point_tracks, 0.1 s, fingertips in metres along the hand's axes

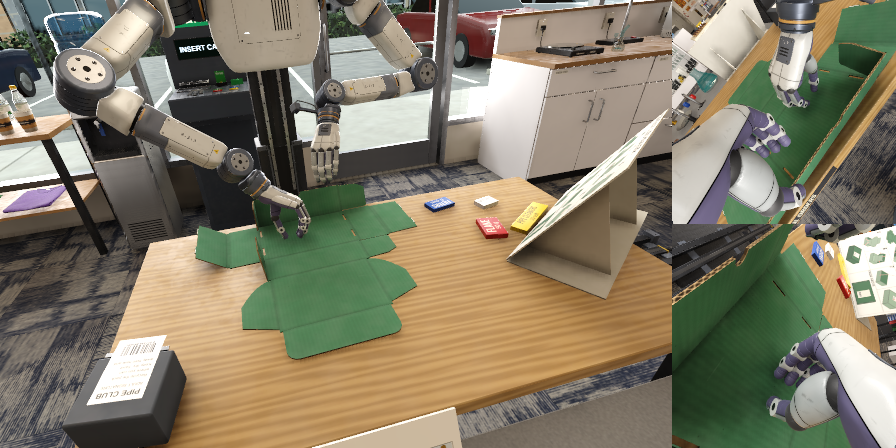R -115 23 937, 13 94 31, 96 -20 19, 21, tips 15 29 125, 21 65 126, 4 64 125, -12 65 121, -28 67 109. L -38 -143 1019, 7 88 46, 18 -47 87, 47, tips 15 -16 124, 21 -77 125, 4 -78 125, -12 -79 122, -27 -80 109. Base. Camera 528, -7 -85 -53
0: (283.0, 187.0, 0.899)
1: (283.3, 233.2, 0.933)
2: (298.7, 230.1, 0.940)
3 thumb: (0.015, 0.029, 0.125)
4 index: (0.021, 0.065, 0.126)
5 middle: (0.004, 0.064, 0.125)
6 ring: (-0.012, 0.065, 0.121)
7 little: (-0.028, 0.067, 0.109)
10: (318.0, 130.4, 0.963)
11: (324.1, 168.8, 1.048)
12: (319.1, 177.0, 0.990)
13 thumb: (0.015, -0.016, 0.124)
14 index: (0.021, -0.077, 0.125)
15 middle: (0.004, -0.078, 0.125)
16 ring: (-0.012, -0.079, 0.122)
17 little: (-0.027, -0.080, 0.109)
base: (0.000, 0.000, 0.000)

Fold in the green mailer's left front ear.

0: (284.1, 193.4, 0.909)
1: (284.3, 238.9, 0.942)
2: (299.6, 235.8, 0.950)
4 index: (0.021, 0.064, 0.125)
7 little: (-0.028, 0.068, 0.109)
10: (314.6, 128.5, 0.981)
11: (319.7, 166.6, 1.065)
12: (318.2, 174.2, 1.006)
14 index: (0.021, -0.078, 0.125)
16 ring: (-0.012, -0.078, 0.122)
17 little: (-0.027, -0.081, 0.110)
